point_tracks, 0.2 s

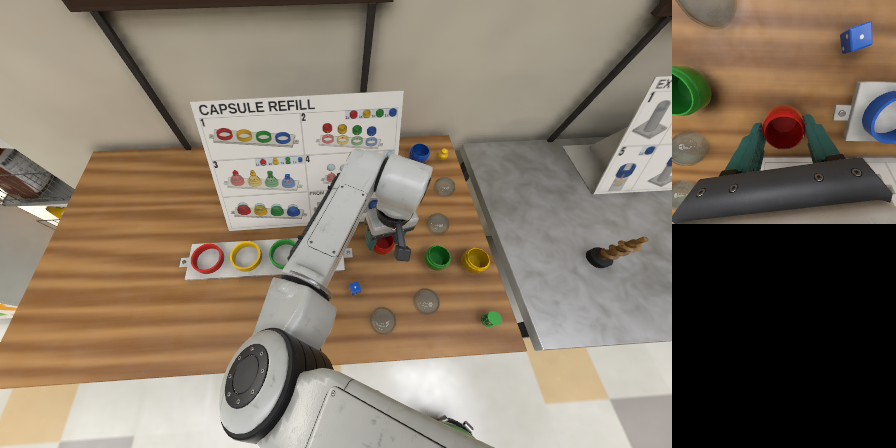R 112 38 631, 0 47 88, -97 23 -12, 55. Base. Head -15 62. Camera 608, 0 -47 -88
0: (391.6, 213.7, 0.525)
1: (396.9, 235.4, 0.635)
2: (367.1, 242.8, 0.626)
base: (0.000, 0.000, 0.000)
head: (-0.262, 1.081)

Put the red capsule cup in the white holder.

0: (391.9, 212.5, 0.520)
1: (395.6, 234.9, 0.630)
2: (368.8, 241.6, 0.621)
head: (-0.262, 1.079)
